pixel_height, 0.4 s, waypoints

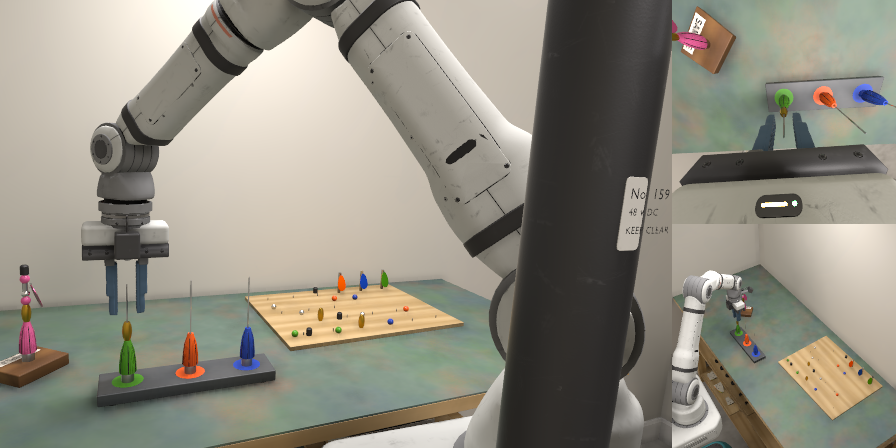R -292 237 662, 0 100 0, 90 0 43, 24. Base. Camera 376, 1 15 99, 100 -6 0

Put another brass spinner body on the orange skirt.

R139247220 B500500500
